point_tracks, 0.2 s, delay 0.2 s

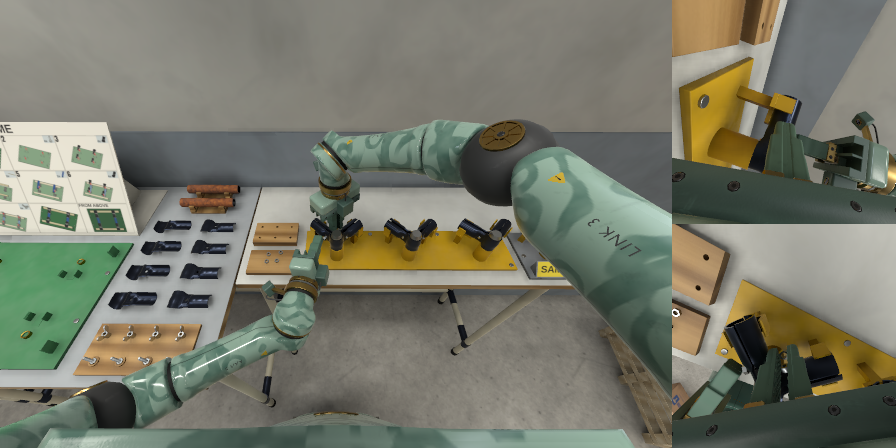R 0 3 650, 1 64 77, 77 -50 40, 9. L -45 42 626, 19 -70 69, -10 -71 -70, 0. Base. Head 0 50. Camera 585, 0 -64 -77
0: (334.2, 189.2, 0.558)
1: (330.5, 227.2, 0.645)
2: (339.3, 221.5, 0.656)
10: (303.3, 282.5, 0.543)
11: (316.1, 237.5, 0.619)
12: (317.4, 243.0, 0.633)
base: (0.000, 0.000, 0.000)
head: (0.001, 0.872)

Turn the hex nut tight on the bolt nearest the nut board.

0: (332.8, 190.0, 0.556)
1: (330.3, 227.5, 0.643)
2: (336.4, 223.6, 0.652)
10: (305.3, 285.0, 0.544)
11: (317.9, 239.8, 0.620)
12: (319.1, 245.2, 0.634)
